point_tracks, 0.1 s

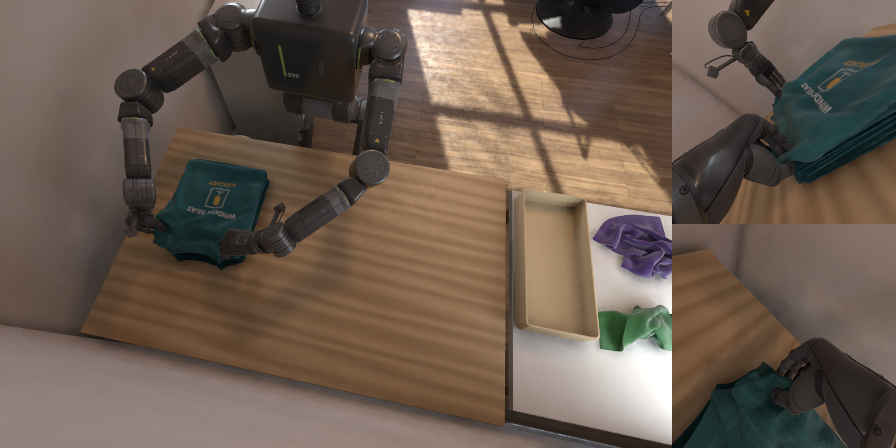R -560 15 1072, 23 40 89, -97 7 22, 18, tips 15 29 124, 21 62 126, 4 62 125, -13 65 121, -28 66 110. L -301 69 1048, -30 36 88, 94 28 20, 15, tips 15 -33 125, 21 -63 125, 4 -63 125, -12 -59 122, -27 -63 109. Base. Camera 1070, -1 -40 -92
0: (125.6, 211.5, 0.965)
1: (160.5, 227.5, 1.068)
2: (149.9, 228.3, 1.076)
3: (0.015, 0.029, 0.124)
4: (0.021, 0.062, 0.126)
5: (0.004, 0.062, 0.125)
6: (-0.013, 0.065, 0.121)
7: (-0.028, 0.066, 0.110)
10: (238.3, 232.3, 0.942)
11: (241.9, 247.0, 1.052)
12: (230.6, 244.0, 1.045)
13: (0.015, -0.033, 0.125)
14: (0.021, -0.063, 0.125)
15: (0.004, -0.063, 0.125)
16: (-0.012, -0.059, 0.122)
17: (-0.027, -0.063, 0.109)
base: (0.000, 0.000, 0.000)

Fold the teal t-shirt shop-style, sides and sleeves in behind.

0: (126.2, 211.6, 0.966)
1: (160.1, 227.7, 1.069)
2: (151.5, 228.3, 1.076)
3: (0.015, 0.031, 0.124)
4: (0.021, 0.056, 0.126)
5: (0.004, 0.057, 0.125)
6: (-0.013, 0.061, 0.121)
7: (-0.028, 0.060, 0.110)
10: (237.9, 232.1, 0.942)
11: (240.2, 246.5, 1.051)
12: (231.6, 244.2, 1.046)
13: (0.015, -0.038, 0.125)
14: (0.021, -0.059, 0.125)
15: (0.004, -0.058, 0.125)
16: (-0.012, -0.053, 0.121)
17: (-0.027, -0.058, 0.109)
